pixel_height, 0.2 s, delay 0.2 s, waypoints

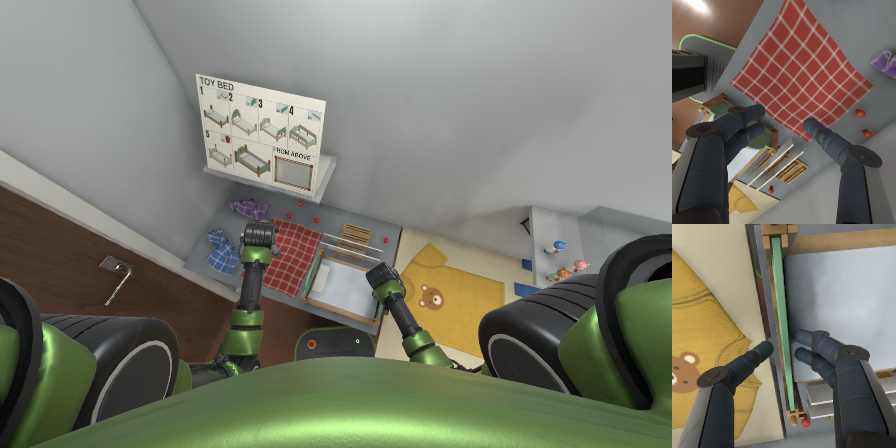R 188 976 196, -9 100 3, -95 -9 31, 22, tips 0 -20 145, 12 19 147, -12 19 147. L -232 832 354, 0 100 0, -28 0 96, 42, tips 0 30 145, 12 -29 147, -12 -29 147. Base. Camera 1066, 0 88 47, 100 0 0

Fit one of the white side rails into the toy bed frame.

R385290150499500501501t500501500i500500500m500500500 L273245233500500500501t500500500i500500500m500500500
